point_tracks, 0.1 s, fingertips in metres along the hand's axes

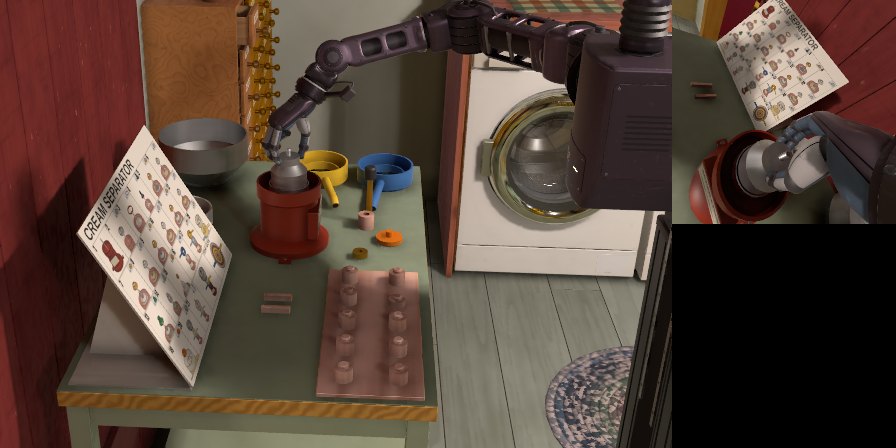R -89 -129 1832, -1 89 45, -89 20 -42, 35, tips 12 16 104, 20 63 105, 5 63 105, -9 36 47, -18 35 43. Base. Camera 892, 2 -89 -45
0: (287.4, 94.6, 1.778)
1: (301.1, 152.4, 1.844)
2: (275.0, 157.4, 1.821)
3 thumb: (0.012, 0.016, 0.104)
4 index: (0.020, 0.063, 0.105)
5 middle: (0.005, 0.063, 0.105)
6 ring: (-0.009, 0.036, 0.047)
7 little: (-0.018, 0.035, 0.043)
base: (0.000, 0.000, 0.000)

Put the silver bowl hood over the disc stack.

0: (287.5, 97.0, 1.780)
1: (297.8, 155.4, 1.843)
2: (278.7, 159.0, 1.826)
3 thumb: (0.013, 0.031, 0.101)
4 index: (0.020, 0.056, 0.104)
5 middle: (0.006, 0.055, 0.103)
6 ring: (-0.009, 0.035, 0.047)
